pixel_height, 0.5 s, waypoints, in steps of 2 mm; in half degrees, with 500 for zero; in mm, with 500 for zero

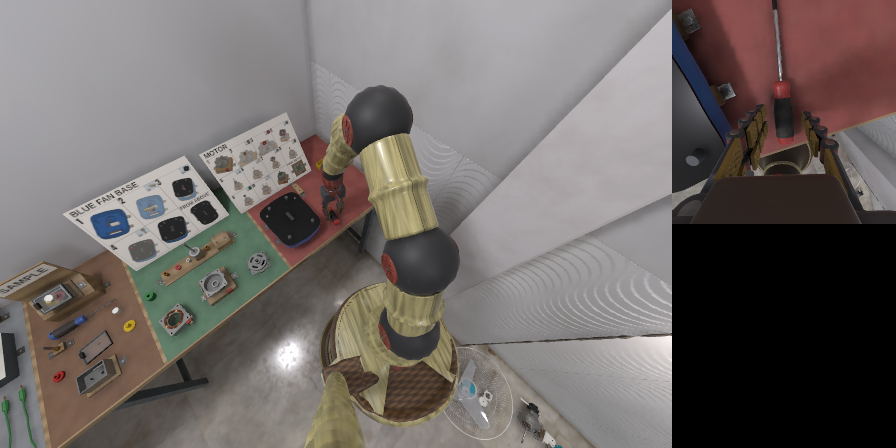R -10 855 550, 0 100 1, 92 0 38, 50. Camera 1705, 0 87 50, 100 0 0

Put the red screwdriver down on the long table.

R335208466500500500500
